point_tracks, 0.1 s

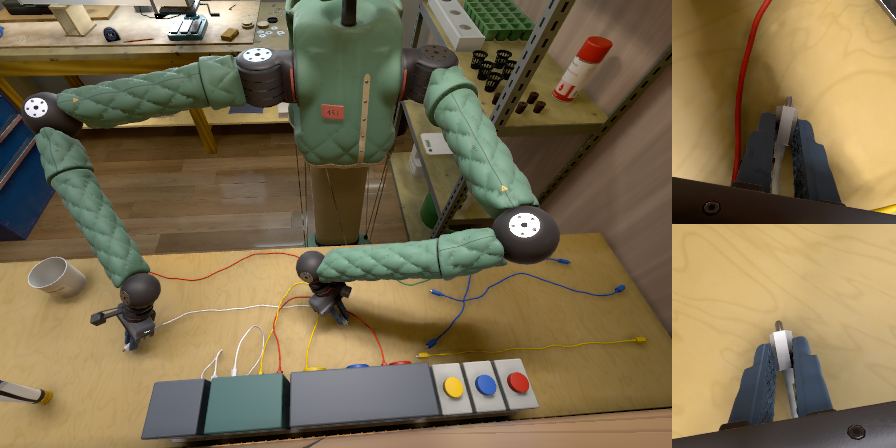R -585 339 867, -41 81 43, -74 -56 37, 15. L 18 283 918, 40 80 45, -70 58 -42, 15. Base. Camera 1909, 2 -57 -82
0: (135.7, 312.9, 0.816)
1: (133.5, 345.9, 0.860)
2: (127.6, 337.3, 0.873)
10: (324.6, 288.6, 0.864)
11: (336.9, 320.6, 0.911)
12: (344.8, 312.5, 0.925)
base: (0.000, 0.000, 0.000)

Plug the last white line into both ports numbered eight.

0: (136.2, 308.5, 0.788)
1: (134.5, 342.5, 0.833)
2: (130.2, 338.0, 0.840)
10: (318.2, 286.6, 0.831)
11: (331.3, 319.3, 0.879)
12: (336.5, 314.9, 0.886)
